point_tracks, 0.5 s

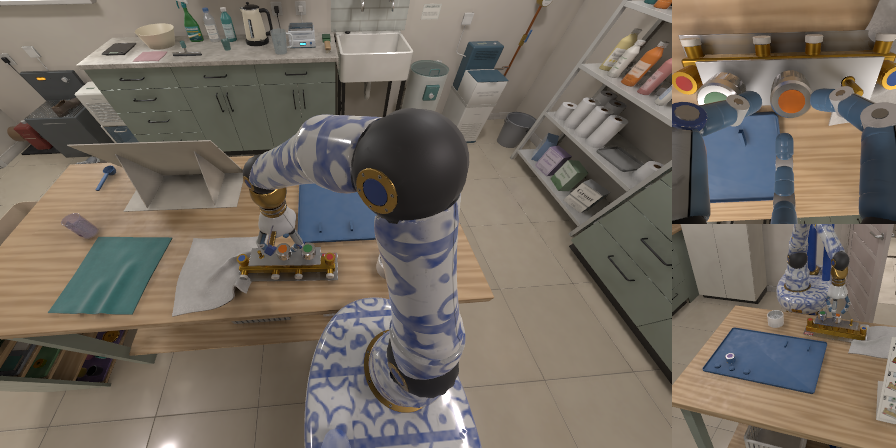R -142 53 667, -1 59 81, -86 -41 29, 46, tips 0 -30 145, 29 17 146, -25 15 145. Base. Head -4 54. Camera 1588, 0 -59 -81
0: (275.3, 215.3, 0.570)
1: (293.2, 247.4, 0.657)
2: (274.0, 237.0, 0.676)
3: (0.000, -0.030, 0.145)
4: (0.029, 0.017, 0.146)
5: (-0.025, 0.015, 0.145)
base: (0.000, 0.000, 0.000)
head: (-0.070, 0.943)

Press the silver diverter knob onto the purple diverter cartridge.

0: (317.3, 187.7, 0.610)
1: (330.2, 222.0, 0.696)
2: (308.8, 211.8, 0.718)
3: (0.000, -0.035, 0.146)
4: (0.031, 0.018, 0.146)
5: (-0.030, 0.017, 0.146)
